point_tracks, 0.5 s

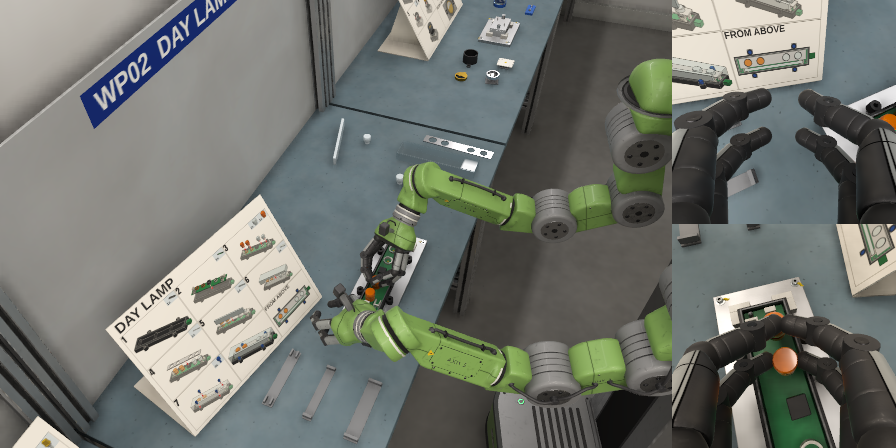R 88 127 1386, -44 89 14, -77 -45 44, 0, tips 18 -7 144, 18 5 143, -18 17 146, -18 -16 146. L -13 195 1257, -47 2 88, 76 -51 41, 21, tips 18 19 147, 18 -18 147, -18 -18 146, -18 18 147. Base. Camera 1172, -5 -68 -74
0: (396.6, 231.7, 1.369)
1: (376.7, 279.8, 1.382)
2: (369.7, 275.6, 1.391)
3: (0.018, -0.007, 0.144)
4: (0.018, 0.005, 0.143)
5: (-0.018, 0.017, 0.146)
6: (-0.018, -0.016, 0.146)
10: (357.1, 323.1, 1.151)
11: (335.9, 310.3, 1.265)
12: (321.2, 321.4, 1.249)
13: (0.018, 0.019, 0.147)
14: (0.018, -0.018, 0.147)
15: (-0.018, -0.018, 0.146)
16: (-0.018, 0.018, 0.147)
base: (0.000, 0.000, 0.000)

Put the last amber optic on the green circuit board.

0: (396.4, 232.4, 1.370)
1: (380.2, 282.7, 1.378)
2: (366.0, 274.0, 1.396)
3: (0.018, -0.021, 0.146)
4: (0.018, 0.021, 0.146)
5: (-0.018, 0.021, 0.146)
6: (-0.018, -0.020, 0.146)
10: (357.0, 323.1, 1.151)
11: (335.9, 310.3, 1.265)
12: (321.0, 321.5, 1.248)
13: (0.018, 0.019, 0.146)
15: (-0.018, -0.019, 0.147)
16: (-0.018, 0.019, 0.146)
